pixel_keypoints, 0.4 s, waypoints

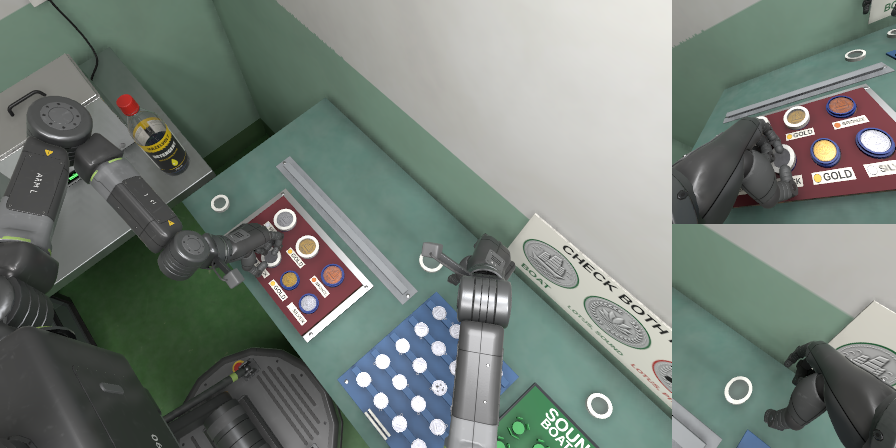R 251 73 848, -9 24 97, 65 -72 24, 48, tips 15 4 124, 15 90 124, 6 43 74, -10 40 66, -21 39 59. L -139 79 957, 30 50 81, -58 77 -26, 10, tips 17 -28 103, 18 -61 104, 6 -43 71, -9 -41 64, -21 -39 57. Base. Camera 911, -9 -39 -92

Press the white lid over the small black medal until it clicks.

R655537500618575500638536500t500500500i500500500m500500499r500500500l500500500 L411515511432561511440547509t501495502i500499503m500500496r499500497l500500496 B500500500
